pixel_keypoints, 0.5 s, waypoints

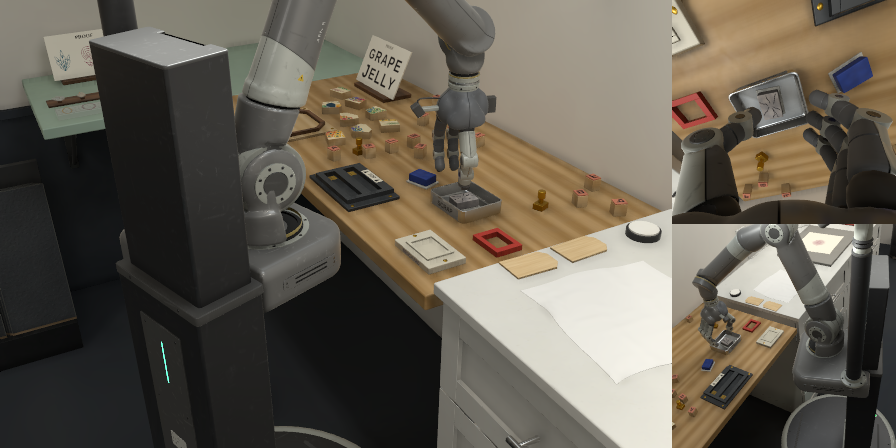R 251 -112 1531, 3 87 50, -10 -49 86, 61, tips 0 -43 176, 30 41 178, 0 41 178, -30 41 178. Base. Camera 1539, -3 -88 -48

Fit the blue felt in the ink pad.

R600313539591406540606382536t500499500i500500500m500500500r500500500 B500500500
